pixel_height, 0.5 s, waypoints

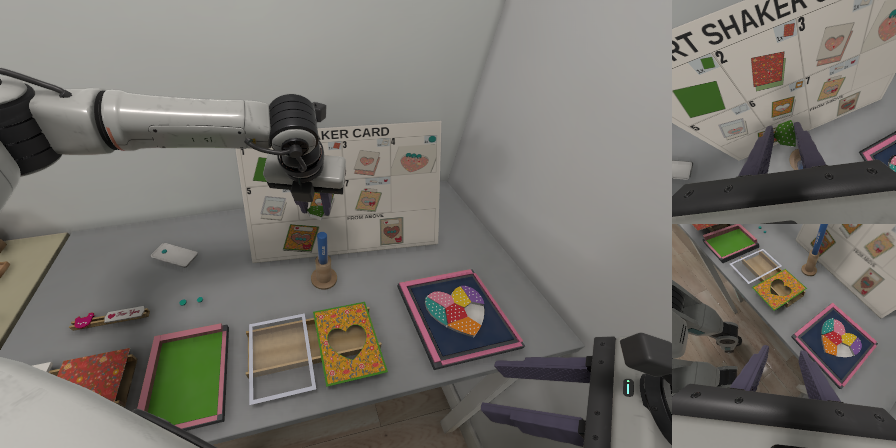R 229 445 131, -44 83 33, 59 -1 81, 56. L -43 404 471, 5 90 43, 99 1 -13, 38. Base. Head 22 44. Camera 553, 0 69 72, 100 0 0

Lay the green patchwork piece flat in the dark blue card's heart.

R594396128501567502500 L403236109506518498499 B500500500
